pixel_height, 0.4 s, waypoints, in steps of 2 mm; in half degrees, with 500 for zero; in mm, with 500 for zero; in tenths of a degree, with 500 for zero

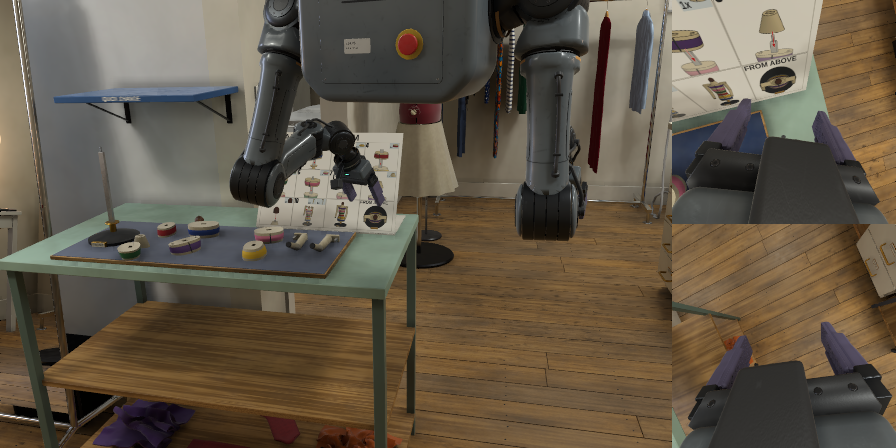R 520 404 1354, 25 87 43, 87 0 -50, 94. L 66 408 1543, 33 85 40, 77 0 -63, 84. Base. Camera 1327, -1 30 95, 100 4 0

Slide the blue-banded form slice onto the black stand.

R557208461500500500500 L304199456501523499500 B500500500
